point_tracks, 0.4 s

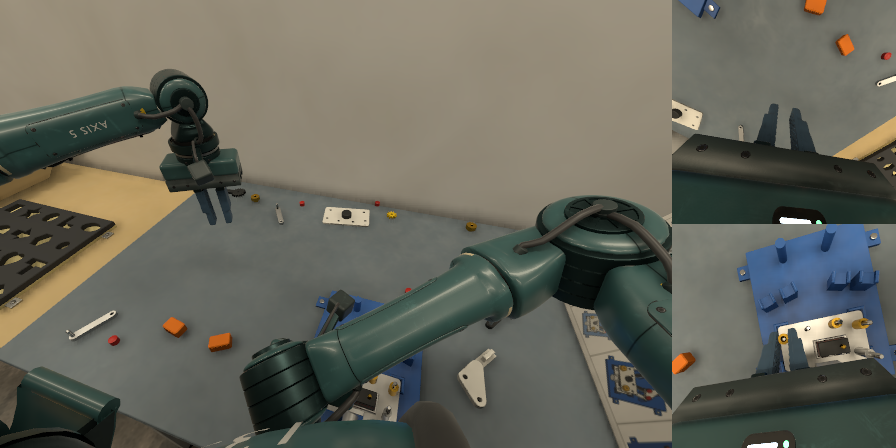R -15 213 424, 14 36 92, 96 19 -22, 13. L -216 -15 511, 0 77 64, -98 13 -16, 18. Base. Head 17 40. Camera 488, 0 -76 -64
0: (307.7, 372.3, 0.313)
1: (315.5, 358.1, 0.427)
2: (335.6, 364.3, 0.420)
10: (198.6, 155.3, 0.434)
11: (208.4, 216.4, 0.508)
12: (229.6, 213.9, 0.514)
base: (0.000, 0.000, 0.000)
head: (0.296, 0.701)

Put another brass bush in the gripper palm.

0: (308.3, 375.7, 0.319)
1: (319.6, 362.0, 0.432)
2: (331.8, 365.8, 0.428)
10: (198.7, 155.3, 0.435)
11: (208.5, 216.4, 0.508)
12: (229.6, 213.9, 0.514)
head: (0.294, 0.701)
